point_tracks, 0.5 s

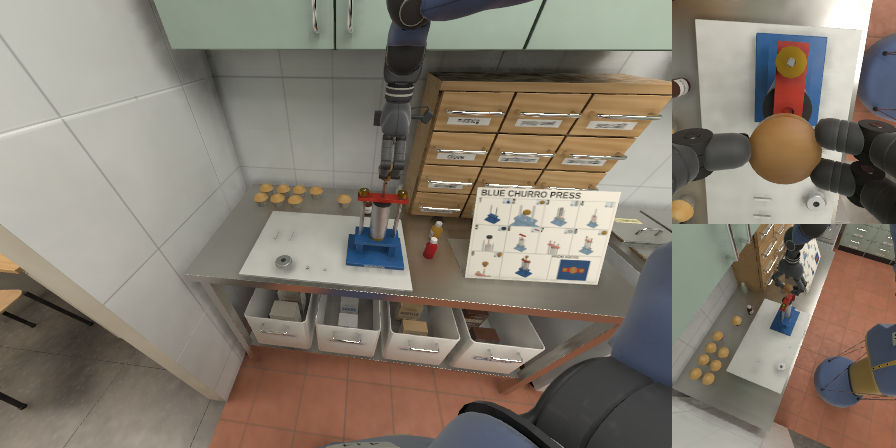R 142 -147 622, 2 75 67, -12 66 -74, 40, tips 0 -33 158, 15 29 160, -15 29 160. Base. Head -14 40. Camera 632, 0 -76 -65
0: (393.0, 125.1, 0.542)
1: (385.7, 164.8, 0.644)
2: (386.9, 175.3, 0.600)
3: (0.000, -0.033, 0.158)
4: (0.015, 0.029, 0.160)
5: (-0.015, 0.029, 0.160)
base: (0.000, 0.000, 0.000)
head: (-0.244, 0.698)

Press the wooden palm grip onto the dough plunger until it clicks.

0: (392.3, 128.6, 0.547)
1: (385.3, 168.7, 0.644)
2: (386.1, 176.7, 0.610)
3: (0.000, -0.018, 0.152)
4: (0.015, 0.015, 0.155)
5: (-0.015, 0.015, 0.155)
